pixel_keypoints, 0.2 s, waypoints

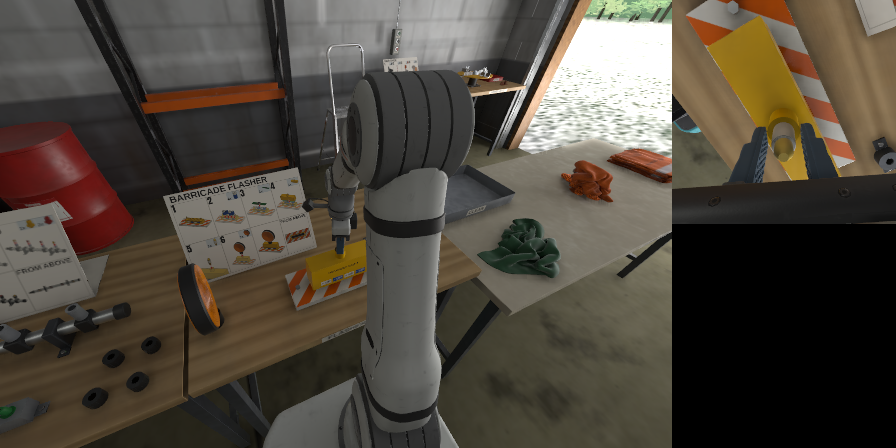R 12 63 753, 0 75 66, -1 -66 75, 31. Base. Camera 1559, 0 -75 -66

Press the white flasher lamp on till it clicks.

R504484500503541495503520504 B500500500
